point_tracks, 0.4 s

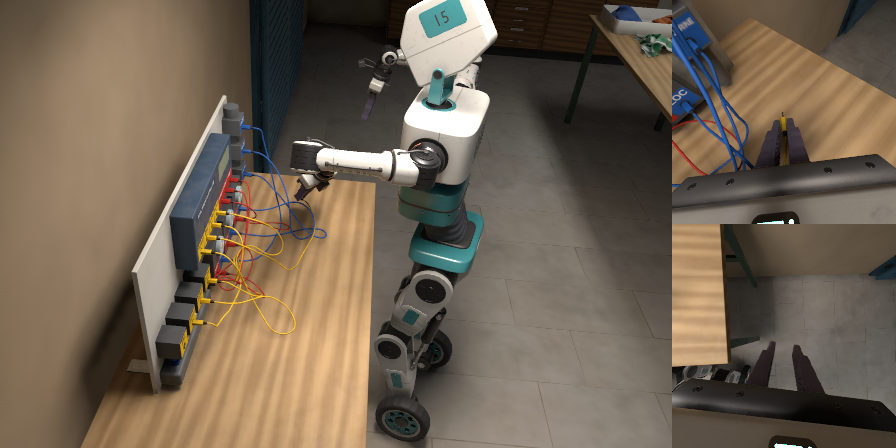R 117 -427 2416, -29 73 62, 26 -56 79, 32. L -123 -99 2151, -44 40 81, 72 -39 58, 12. Base. Camera 1274, 6 -80 -59
0: (375.2, 87.1, 2.342)
1: (363.5, 116.5, 2.396)
2: (366.4, 110.9, 2.437)
10: (313.8, 178.8, 2.054)
11: (303.1, 192.8, 2.160)
12: (296.1, 196.2, 2.142)
base: (0.000, 0.000, 0.000)

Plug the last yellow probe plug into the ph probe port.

0: (375.1, 87.0, 2.342)
1: (363.4, 116.4, 2.396)
2: (366.4, 110.8, 2.437)
10: (326.3, 171.2, 2.022)
11: (316.5, 193.7, 2.114)
12: (312.9, 196.3, 2.100)
